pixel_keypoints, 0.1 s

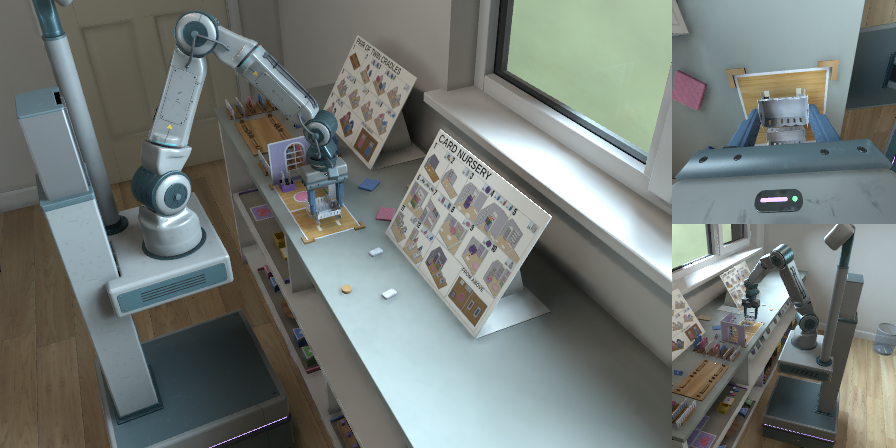R -25 -49 1693, 5 81 59, -93 26 -28, 62. Base. Camera 1710, -5 -82 -57

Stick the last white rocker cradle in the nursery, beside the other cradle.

R488415502503468502477479503 B500500500
